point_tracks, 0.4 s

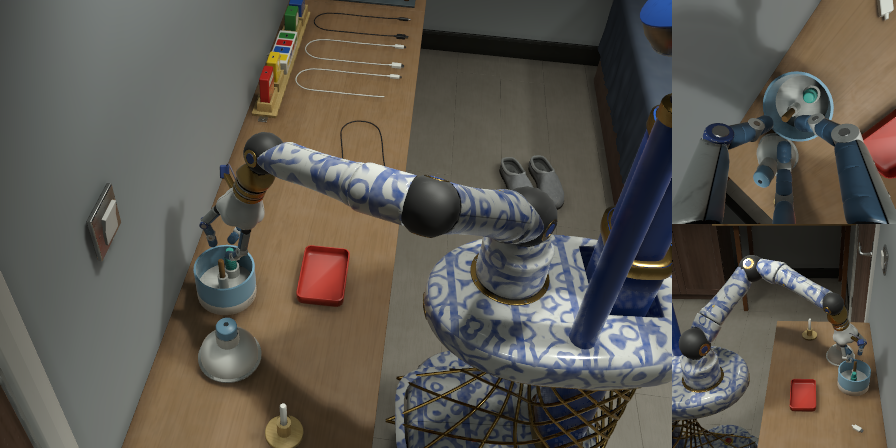R -217 40 1491, -37 65 66, 93 27 25, 29, tips 0 -23 146, 20 11 146, -19 11 146. Base. Camera 1257, 2 -70 -71
0: (242.2, 202.5, 1.411)
1: (212.5, 239.9, 1.485)
2: (236.6, 246.6, 1.497)
3: (0.000, -0.023, 0.146)
4: (0.020, 0.011, 0.146)
5: (-0.019, 0.011, 0.146)
base: (0.000, 0.000, 0.000)

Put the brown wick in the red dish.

0: (238.6, 213.1, 1.427)
1: (212.6, 249.1, 1.504)
2: (230.6, 256.0, 1.510)
3: (0.000, -0.017, 0.145)
4: (0.012, 0.007, 0.144)
5: (-0.013, 0.007, 0.144)
